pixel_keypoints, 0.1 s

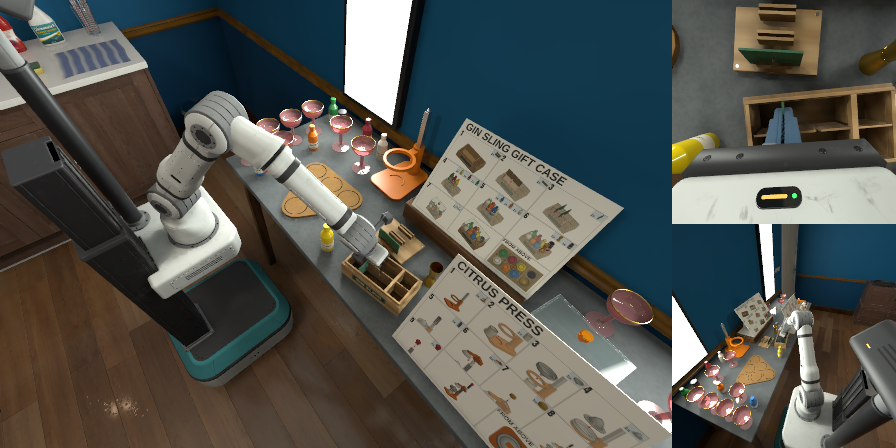R 110 94 935, 28 33 90, 72 55 -42, 2. Base. Camera 857, 0 -62 -79

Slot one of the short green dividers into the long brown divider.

R528532506535546503538549507 B500500500
